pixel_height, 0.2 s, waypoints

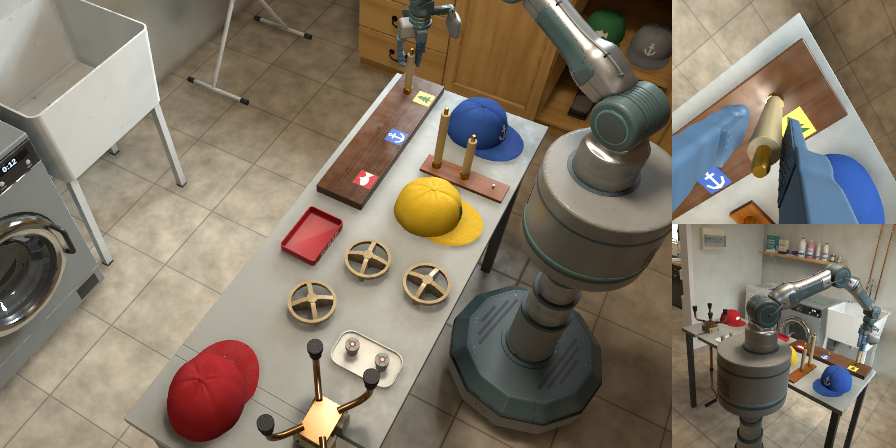R 242 1264 1601, 1 100 -1, 99 -1 15, 34. Base. Camera 1422, 0 80 61, 100 0 0

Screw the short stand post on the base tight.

R413059158500474500466 B500500500
